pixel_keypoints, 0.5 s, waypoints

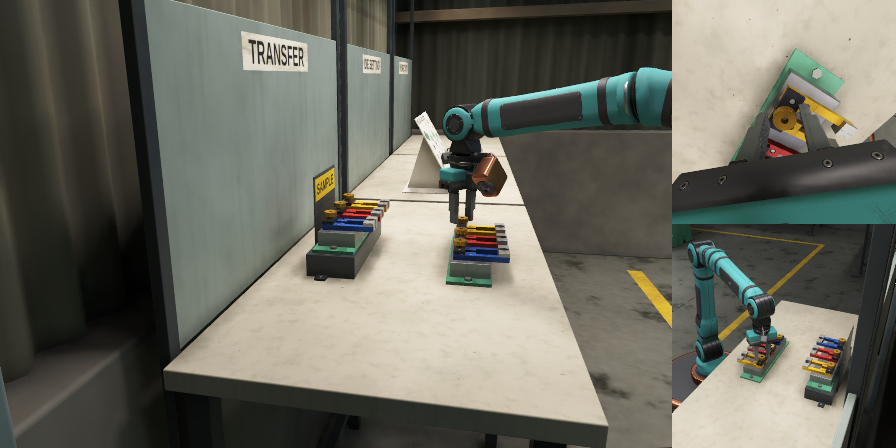R 303 -17 1294, 2 97 26, 86 -15 48, 37. Base. Camera 406, -2 -96 -26

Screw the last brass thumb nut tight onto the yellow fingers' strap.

R626415500620488513628489487 B500500500
